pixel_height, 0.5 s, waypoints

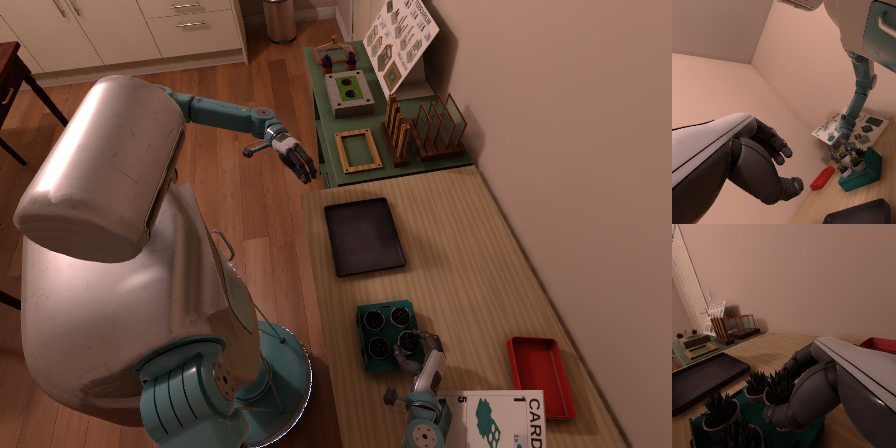R 149 833 220, -36 58 73, 84 -14 52, 38, tips 15 20 124, 21 69 125, 4 77 125. L -90 713 607, 52 58 -63, -37 82 44, 30, tips 15 -25 124, 21 -69 126, 4 -69 125. Base. Camera 917, -2 84 54, 100 2 0

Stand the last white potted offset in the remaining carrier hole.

R406344058500500500487t500501500i500500500m500500500 L305177203500500500501t500500500i500500500m500500500 B500500500
